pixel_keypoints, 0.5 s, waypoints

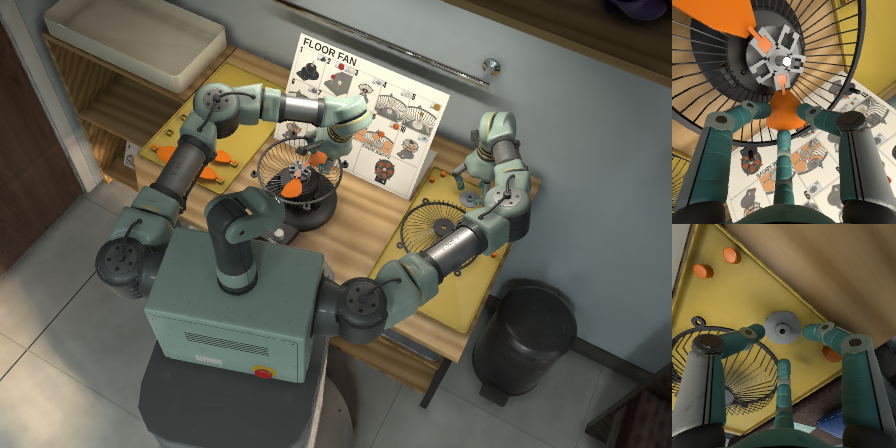R 361 -89 1674, -5 55 84, 94 31 -15, 50, tips 0 -33 147, 29 16 146, -28 16 147. L -33 -168 1582, -27 27 92, -82 -57 -7, 33, tips 0 25 146, 22 -12 146, -20 -12 146. Base. Camera 2167, 5 -54 -84

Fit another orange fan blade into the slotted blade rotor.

R647405500622441500651455500t500499500i500500500m499500500 L499369500476386500496408500t500504501i503498500m495497501
